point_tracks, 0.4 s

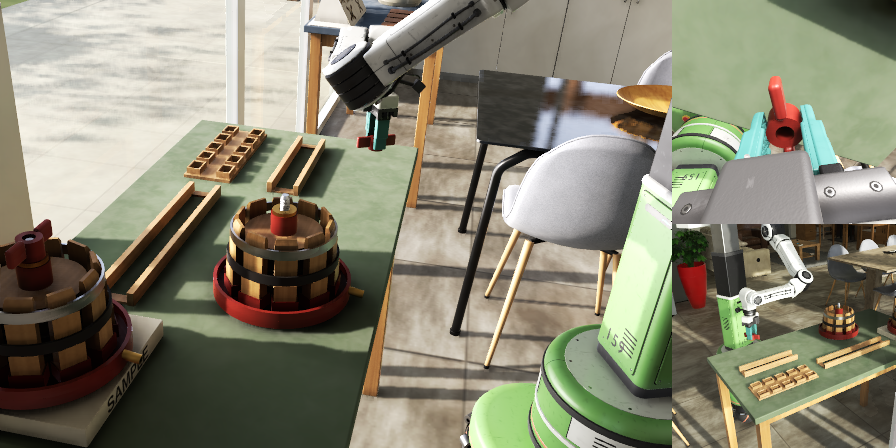R 92 -191 1656, -7 88 47, -36 -46 81, 34. Base. Camera 692, 7 -88 -47
0: (379.7, 89.5, 1.599)
1: (379.6, 144.2, 1.634)
2: (370.1, 135.6, 1.677)
base: (0.000, 0.000, 0.000)

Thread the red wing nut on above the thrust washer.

0: (365.8, 86.6, 1.488)
1: (363.8, 142.5, 1.537)
2: (358.1, 139.4, 1.551)
